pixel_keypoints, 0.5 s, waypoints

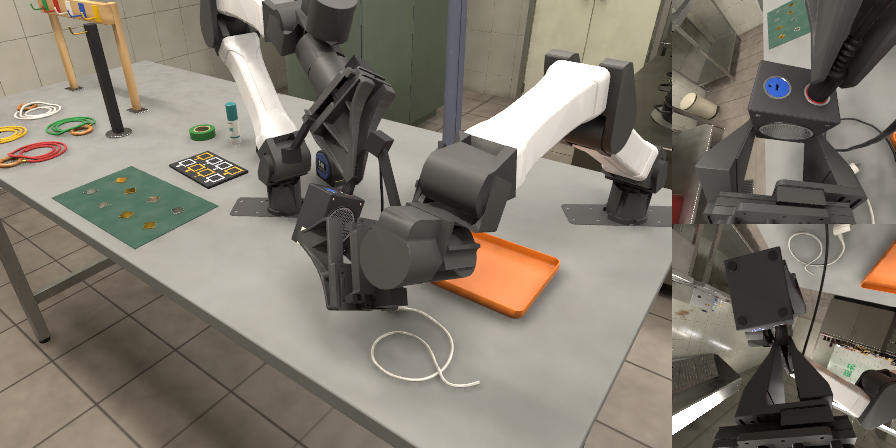R 19 -62 652, 39 79 -47, 70 8 71, 14. L -16 18 656, -70 19 68, 71 12 69, 60. Camera 488, -4 -85 -52

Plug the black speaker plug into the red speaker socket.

R479327500508424506520428495 L562494501506526495465518506
